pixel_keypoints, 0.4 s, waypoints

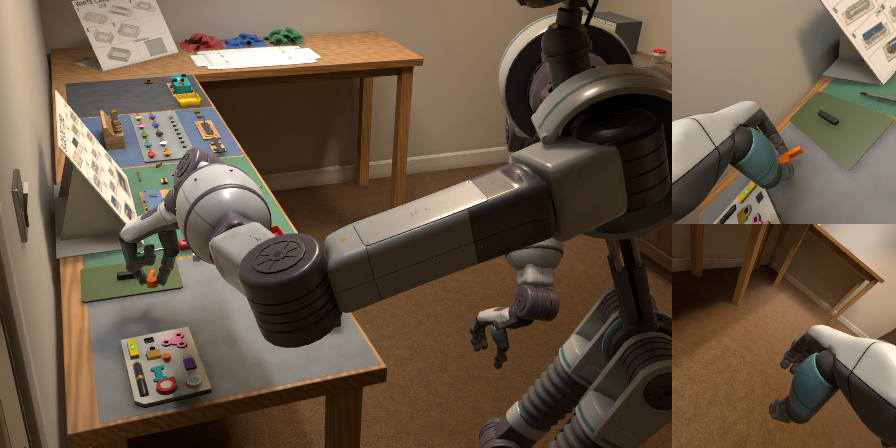R 401 338 1918, -2 89 46, -42 -43 80, 60, tips 21 18 153, 30 98 155, 6 98 154. L -360 102 1427, -2 90 44, 100 1 4, 6, tips 21 -39 153, 24 -75 155, 9 -55 79. Base. Camera 1676, 2 -89 -45

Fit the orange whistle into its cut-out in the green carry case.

R656634500661704498641677502t501500500i500500500m500500500 L384499494392581495381582494t501491497i501508498m500500500 B500500500
